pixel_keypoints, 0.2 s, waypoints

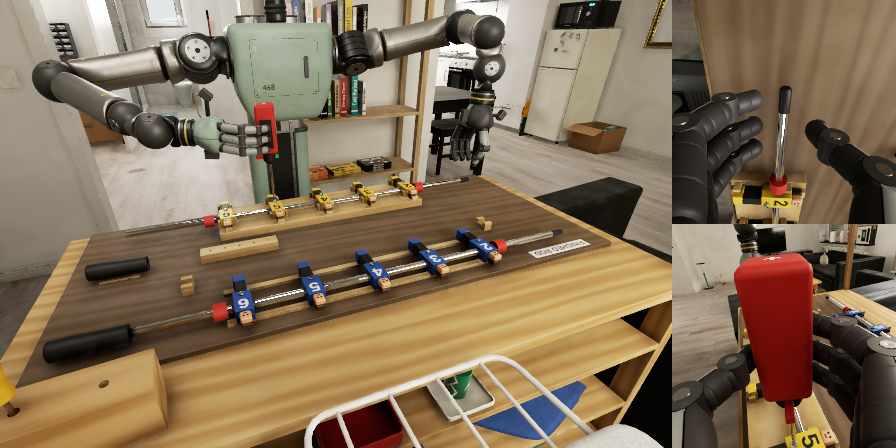R -164 -199 801, 99 1 13, 11 48 -87, 35, tips 0 -27 144, 23 25 147, 0 26 147, -23 26 147. L 376 -188 1004, -6 89 45, 33 44 -84, 34, tips 0 27 145, 23 -25 146, 0 -25 147, -23 -25 146. Base. Camera 424, -2 -88 -47

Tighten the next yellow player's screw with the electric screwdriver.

R373365502428366495427373512t500538482i500475491m500476491r500474490 L640335500638405496624395504t500500500i500499500m500499500r500499500 B500500500
